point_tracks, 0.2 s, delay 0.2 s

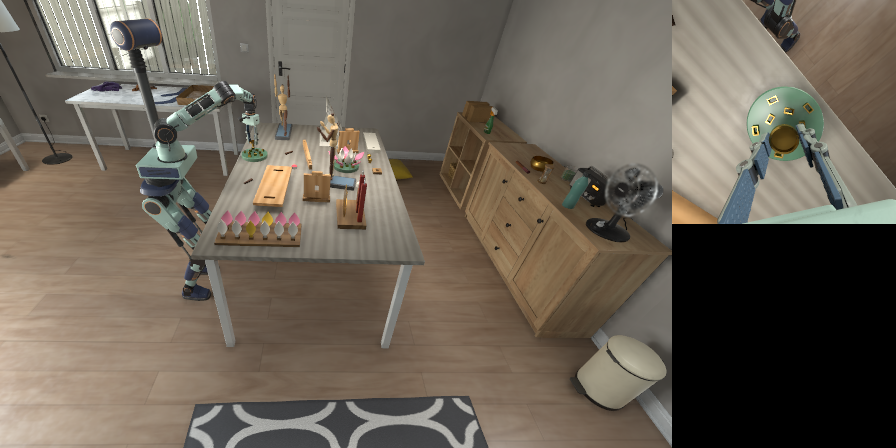R -569 -568 2181, -7 80 59, -91 -30 29, 44. Base. Camera 1024, 6 -79 -60
0: (250.2, 122.6, 2.110)
1: (255.7, 141.0, 2.172)
2: (247.8, 138.9, 2.190)
base: (0.000, 0.000, 0.000)

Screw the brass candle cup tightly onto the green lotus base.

0: (250.4, 126.2, 2.123)
1: (255.5, 144.2, 2.188)
2: (248.7, 142.3, 2.204)
